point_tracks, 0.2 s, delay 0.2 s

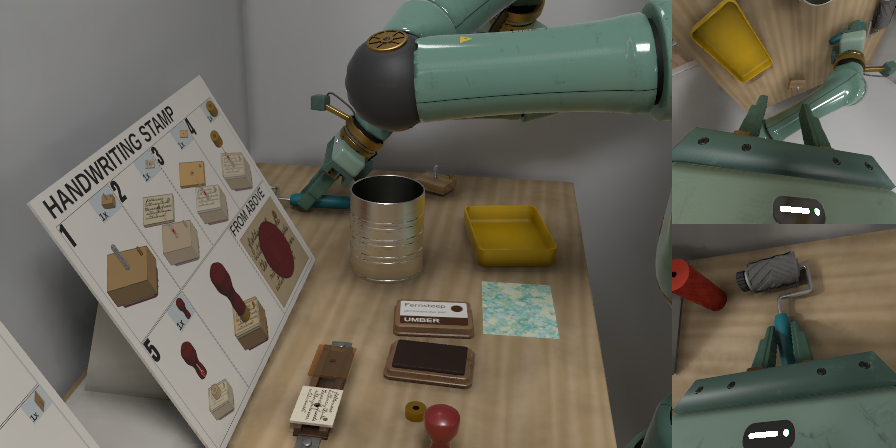R -47 -43 1306, -63 68 37, 5 -44 90, 21. L 204 -184 1095, -9 60 79, -72 -59 36, 45. Base. Camera 1361, -1 -90 -43
0: (353.9, 143.3, 1.262)
1: (305.1, 201.7, 1.288)
2: (307.2, 191.4, 1.325)
10: (508.9, 15.7, 1.000)
11: (466.7, 74.6, 1.107)
12: (504.8, 99.9, 1.083)
base: (0.000, 0.000, 0.000)

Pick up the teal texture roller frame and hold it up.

0: (359.5, 112.2, 1.240)
1: (310.2, 169.7, 1.275)
2: (311.2, 164.9, 1.293)
10: (509.0, 15.8, 1.000)
11: (466.7, 74.6, 1.107)
12: (504.8, 99.9, 1.083)
